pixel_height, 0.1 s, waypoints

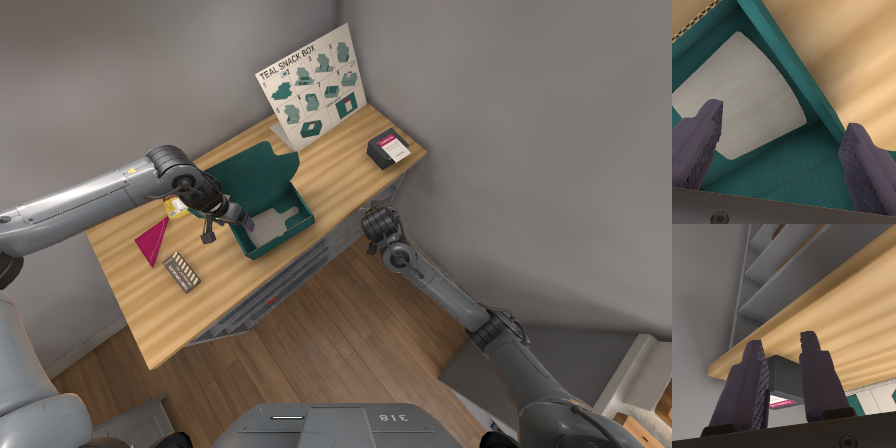R 124 650 297, 12 83 54, -99 12 4, 26. L -314 658 257, 0 100 1, -98 0 20, 86. Base. Head 0 69. Camera 775, 0 93 36, 100 0 0

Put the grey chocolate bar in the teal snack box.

R374210124500500501500 L203240110499446500500 B500500500 E501500
